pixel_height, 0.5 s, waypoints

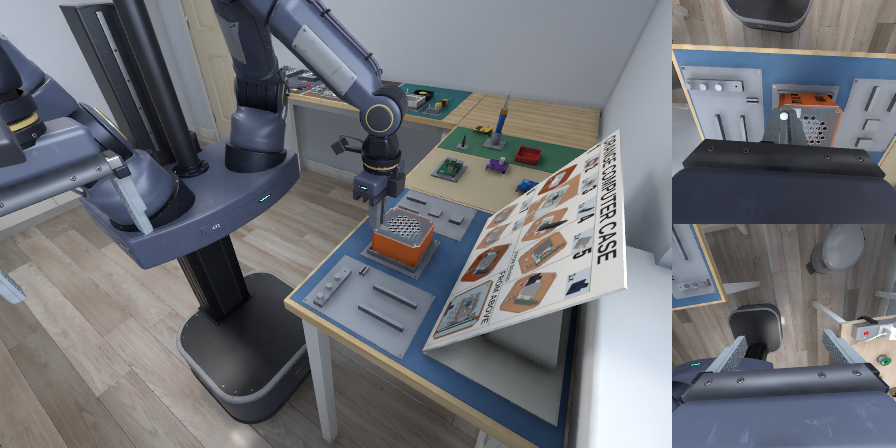R -269 211 229, 0 100 0, -62 0 -78, 110. L 72 392 500, 0 100 0, 61 0 79, 10. Base. Camera 484, -2 62 78, 100 4 0

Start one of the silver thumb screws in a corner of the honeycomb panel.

R083250273 L376222084500500500490 B500500500
